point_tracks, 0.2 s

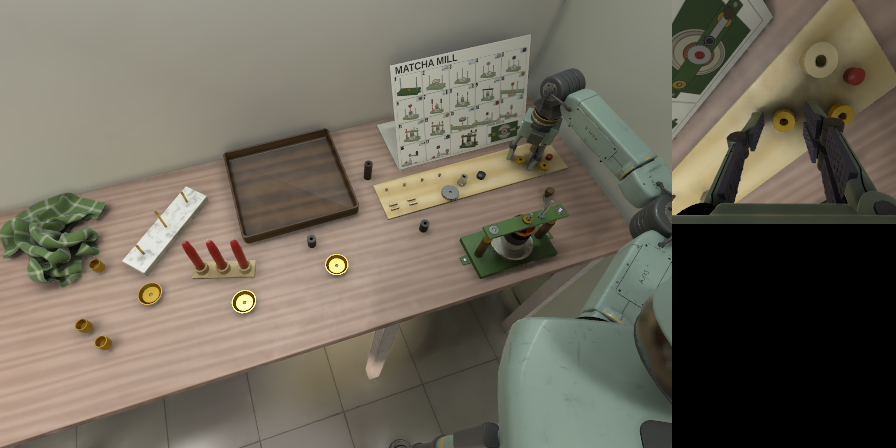R 513 -184 1160, 1 51 86, 89 38 -23, 47. Base. Camera 941, -1 -51 -86
0: (538.5, 125.6, 1.057)
1: (508.7, 152.2, 1.168)
2: (532.8, 160.6, 1.152)
base: (0.000, 0.000, 0.000)

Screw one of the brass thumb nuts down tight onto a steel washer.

0: (538.6, 125.3, 1.056)
1: (514.5, 153.9, 1.163)
2: (527.1, 158.3, 1.155)
